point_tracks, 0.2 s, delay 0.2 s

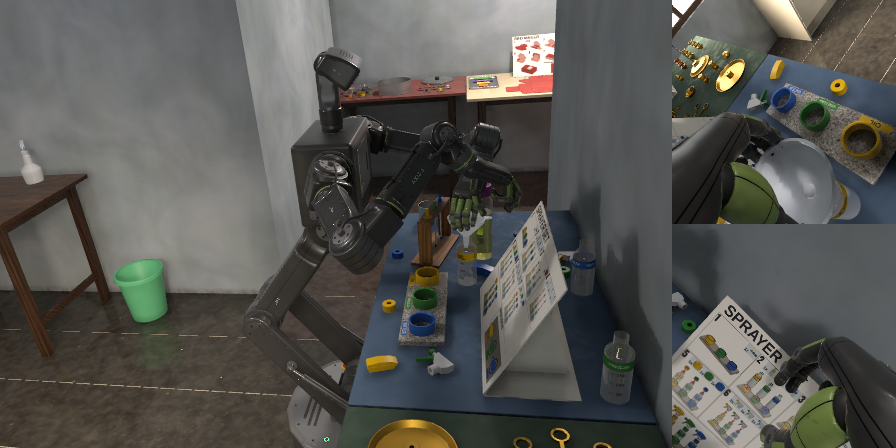R 362 -35 1265, 21 89 41, 98 -20 -9, 40, tips 15 19 124, 23 74 125, 7 75 125, -10 41 66, -21 39 60. L 346 -15 1499, 13 89 45, 59 -43 68, 90, tips 15 11 123, 21 -95 125, 4 -94 125, -13 -90 122, -28 -91 109. Base. Camera 1642, -11 -90 -41
0: (489.1, 158.0, 1.217)
1: (481.1, 210.0, 1.268)
2: (507.7, 204.8, 1.263)
3: (0.015, 0.019, 0.124)
4: (0.023, 0.074, 0.125)
5: (0.007, 0.075, 0.125)
6: (-0.010, 0.041, 0.066)
7: (-0.021, 0.039, 0.060)
10: (462.6, 176.1, 1.446)
11: (472.4, 208.8, 1.537)
12: (454.7, 226.2, 1.462)
13: (0.015, 0.011, 0.123)
14: (0.021, -0.095, 0.125)
15: (0.004, -0.094, 0.125)
16: (-0.013, -0.090, 0.122)
17: (-0.028, -0.091, 0.109)
base: (0.000, 0.000, 0.000)

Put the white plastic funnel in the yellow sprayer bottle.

0: (489.0, 158.0, 1.217)
1: (481.0, 210.1, 1.268)
2: (507.8, 204.8, 1.263)
4: (0.023, 0.075, 0.125)
6: (-0.010, 0.041, 0.065)
10: (462.5, 176.9, 1.447)
11: (471.1, 210.7, 1.533)
12: (455.8, 225.7, 1.468)
13: (0.014, -0.003, 0.126)
14: (0.021, -0.085, 0.126)
15: (0.004, -0.091, 0.125)
16: (-0.013, -0.088, 0.122)
